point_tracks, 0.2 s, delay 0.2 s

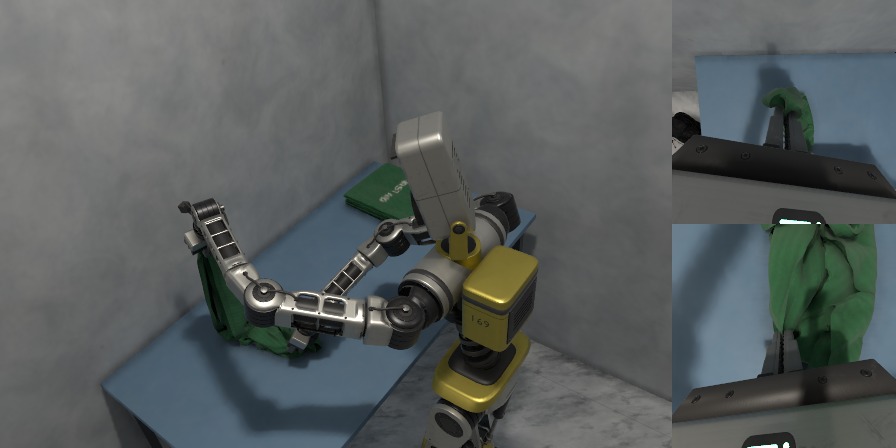R -132 366 1782, -39 62 68, 28 -62 73, 3. L -343 75 1615, -16 48 86, 81 -43 39, 4. Base. Camera 1404, -13 -78 -61
0: (304.9, 325.8, 1.700)
1: (289.1, 349.2, 1.773)
2: (291.7, 343.2, 1.790)
10: (206.5, 229.6, 1.511)
11: (211.6, 248.7, 1.619)
12: (203.5, 252.8, 1.610)
base: (0.000, 0.000, 0.000)

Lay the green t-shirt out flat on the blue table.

0: (307.6, 318.1, 1.687)
1: (291.5, 342.2, 1.759)
2: (294.3, 335.8, 1.777)
10: (206.5, 229.6, 1.511)
11: (211.3, 248.9, 1.619)
12: (203.9, 252.5, 1.610)
